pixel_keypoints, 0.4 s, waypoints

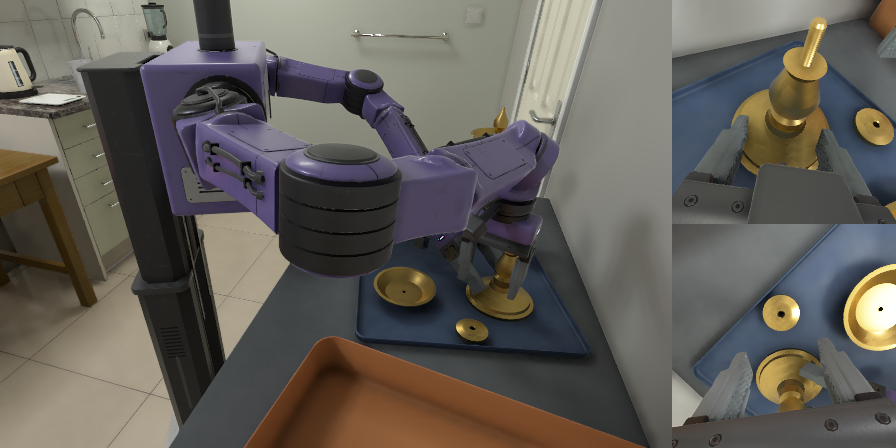R 245 89 637, -1 86 50, -79 -31 52, 69. L 291 101 750, 50 82 -26, -78 31 -54, 72. Base. Camera 1351, 1 -86 -50

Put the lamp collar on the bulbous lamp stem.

R654538515668635539611624491 L615503502639594505664568501 B500500500
